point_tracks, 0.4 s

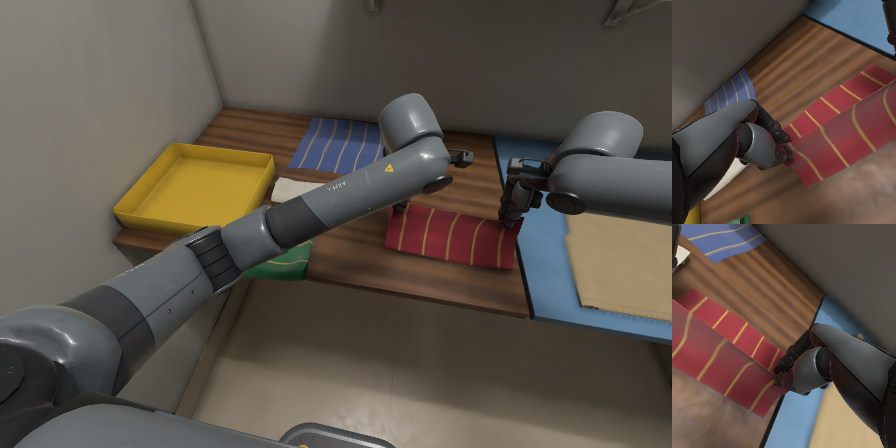R 340 -10 598, -5 80 60, 19 -59 79, 0, tips 16 38 124, 24 50 125, 6 49 124, -14 43 56. L 136 -40 624, -2 80 59, -20 58 -79, 0, tips 16 -40 124, 24 -52 125, 6 -47 125, -14 -43 56. Base. Head 11 50. Camera 546, 0 -64 -77
0: (533.4, 162.2, 0.526)
1: (507.8, 220.6, 0.590)
2: (505.3, 214.9, 0.606)
3: (0.016, 0.038, 0.124)
4: (0.024, 0.050, 0.125)
5: (0.006, 0.049, 0.124)
6: (-0.014, 0.043, 0.056)
10: (410.6, 148.6, 0.552)
11: (400.6, 206.4, 0.616)
12: (400.8, 201.3, 0.632)
13: (0.016, -0.040, 0.124)
14: (0.024, -0.052, 0.125)
15: (0.006, -0.047, 0.125)
16: (-0.014, -0.043, 0.056)
base: (0.000, 0.000, 0.000)
head: (0.199, 0.881)

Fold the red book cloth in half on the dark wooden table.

0: (519.8, 161.4, 0.581)
1: (499.8, 218.2, 0.632)
2: (497.1, 213.9, 0.649)
3: (0.019, 0.060, 0.115)
4: (0.023, 0.037, 0.119)
5: (0.006, 0.040, 0.119)
6: (-0.013, 0.043, 0.056)
10: (408.4, 149.2, 0.610)
11: (399.4, 204.9, 0.659)
12: (399.5, 201.1, 0.676)
13: (0.019, -0.062, 0.115)
14: (0.023, -0.038, 0.119)
15: (0.006, -0.038, 0.119)
16: (-0.013, -0.043, 0.056)
